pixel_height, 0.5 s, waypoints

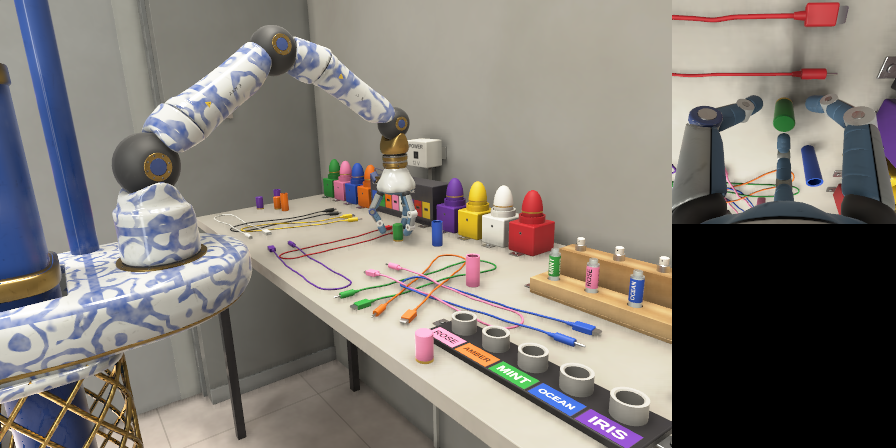R 129 326 1143, 0 100 0, 100 0 0, 56, tips 0 -36 147, 31 18 146, -31 18 146. Base. Camera 360, -2 26 97, 100 7 0

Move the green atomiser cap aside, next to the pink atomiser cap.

R397226034500500500451t500520500i482490501m518490501 B500500500
